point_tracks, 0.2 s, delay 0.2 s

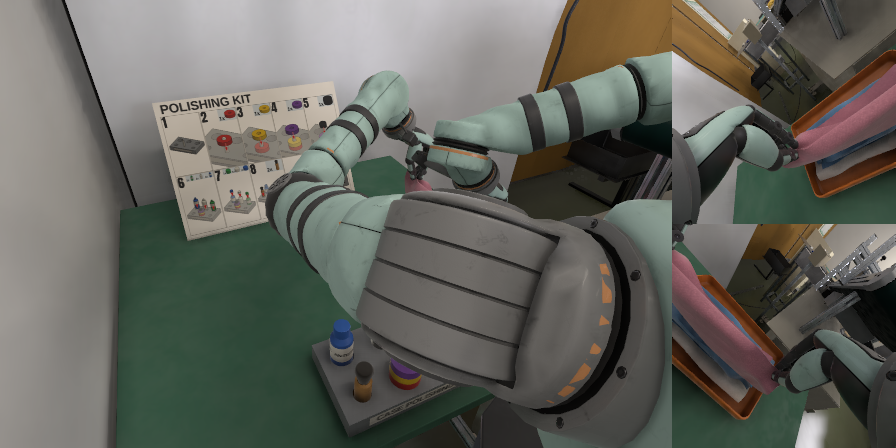R 247 7 667, 0 82 58, 89 -26 37, 0, tips 13 35 103, 14 46 105, 4 44 104. L 170 -105 811, 0 81 58, -83 33 -46, 0, tips 13 -31 104, 20 -41 105, 4 -42 104. Base. Camera 532, 0 -82 -58
0: (495.1, 164.2, 0.598)
1: (474.0, 228.7, 0.663)
2: (482.7, 225.6, 0.671)
3: (0.013, 0.035, 0.103)
4: (0.014, 0.046, 0.105)
5: (0.004, 0.044, 0.104)
10: (423.4, 117.2, 0.741)
11: (412.5, 174.2, 0.807)
12: (419.5, 171.6, 0.816)
13: (0.013, -0.031, 0.104)
14: (0.020, -0.041, 0.105)
15: (0.004, -0.042, 0.104)
base: (0.000, 0.000, 0.000)

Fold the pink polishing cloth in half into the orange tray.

0: (492.6, 167.4, 0.599)
1: (471.7, 231.4, 0.665)
2: (480.4, 228.3, 0.672)
3: (0.015, 0.050, 0.097)
4: (0.016, 0.033, 0.100)
5: (0.004, 0.040, 0.102)
10: (421.5, 119.3, 0.742)
11: (410.8, 176.2, 0.807)
12: (417.8, 173.6, 0.816)
13: (0.015, -0.049, 0.096)
14: (0.016, -0.029, 0.099)
15: (0.004, -0.038, 0.102)
base: (0.000, 0.000, -0.001)
